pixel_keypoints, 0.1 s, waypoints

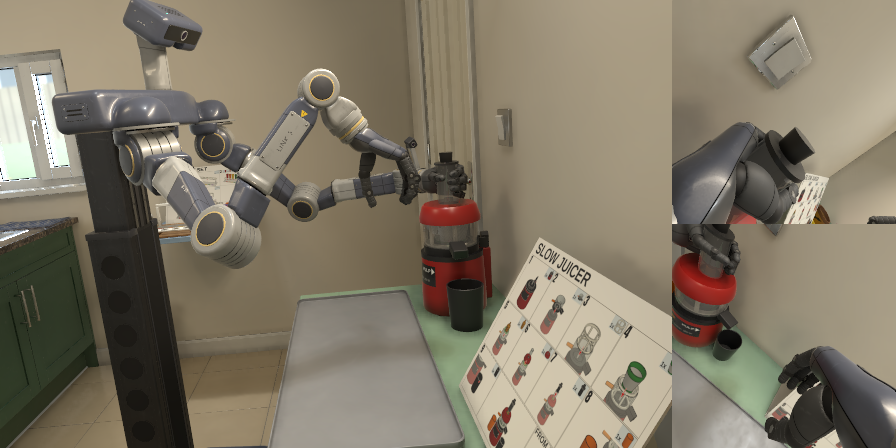R 98 -48 1004, 9 98 20, 99 -12 12, 45, tips 15 17 124, 21 77 125, 4 77 125, -13 78 122, -28 79 109. L 263 -108 1232, -17 19 -97, -97 12 20, 5, tips 15 -29 122, 21 -52 124, 4 -45 121, -12 -50 122, -27 -54 107. Base. Camera 502, -10 -97 -20

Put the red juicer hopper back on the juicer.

R546364500533463500568457500t500500500i500500500r500500500l500500500 L613423500607430501615429501t501479494i500513495m500500500l500501500 B500500500
